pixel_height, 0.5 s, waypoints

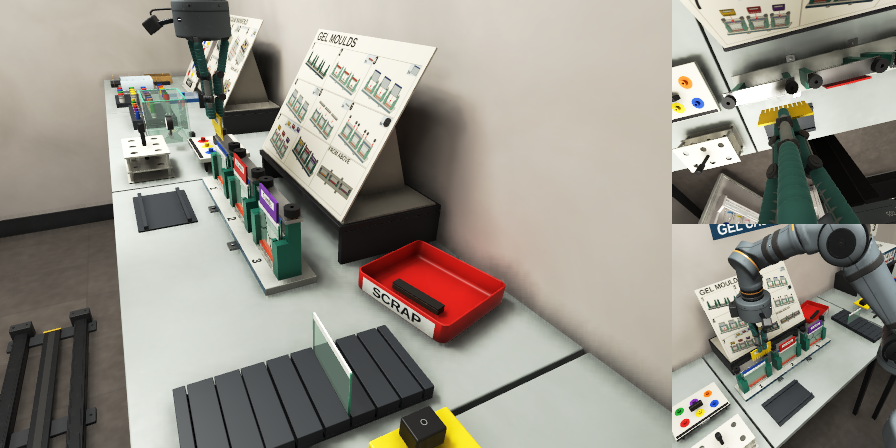R -242 204 858, 2 100 0, 83 -1 -56, 8. Base. Camera 399, 1 47 88, 100 -2 0

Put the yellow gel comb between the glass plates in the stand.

R213121164501500499492
